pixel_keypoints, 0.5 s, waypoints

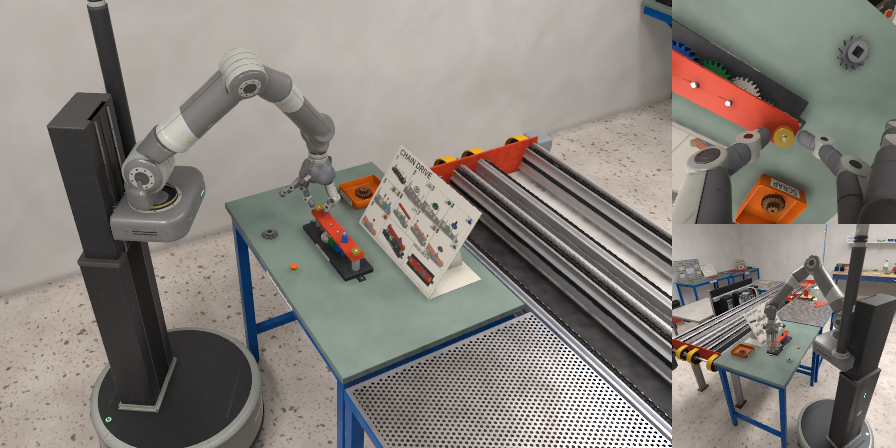R -56 -63 2168, 0 80 60, -82 -34 45, 34, tips 0 -30 176, 30 125 157, 0 28 178, -30 124 157. Base. Camera 1352, 0 -80 -60

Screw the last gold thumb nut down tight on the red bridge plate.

R481423500488468510475473491t500505500i500499500m500496501r500499501 B500500500
